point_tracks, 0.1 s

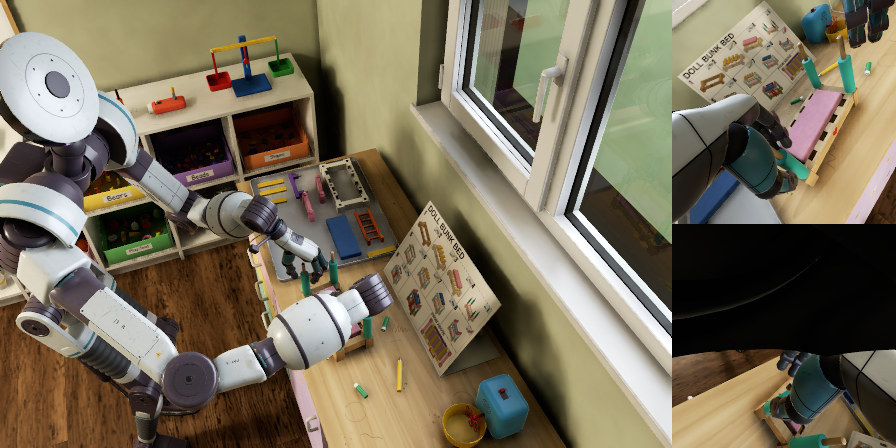R -16 279 1656, 3 68 73, -79 -44 44, 44, tips 21 26 153, 34 90 154, 9 90 154. L -94 152 1863, 3 71 70, -99 -6 11, 37, tips 22 -29 153, 34 -86 155, 9 -87 155. Base. Camera 1564, -5 -70 -71
0: (327.3, 301.4, 1.568)
1: (338.7, 334.3, 1.642)
2: (319.8, 322.0, 1.670)
3: (0.021, 0.026, 0.153)
4: (0.034, 0.090, 0.154)
5: (0.009, 0.090, 0.154)
10: (300.6, 246.6, 1.779)
11: (294.1, 273.3, 1.867)
12: (313.0, 274.7, 1.860)
13: (0.022, -0.029, 0.153)
14: (0.034, -0.086, 0.155)
15: (0.009, -0.087, 0.155)
base: (0.000, 0.000, 0.000)

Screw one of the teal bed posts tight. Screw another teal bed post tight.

0: (332.5, 295.4, 1.602)
1: (345.4, 326.6, 1.678)
2: (323.8, 319.0, 1.698)
3: (0.022, 0.025, 0.153)
10: (300.1, 247.0, 1.777)
11: (294.4, 276.5, 1.857)
12: (312.6, 271.8, 1.867)
14: (0.034, -0.087, 0.155)
15: (0.009, -0.086, 0.155)
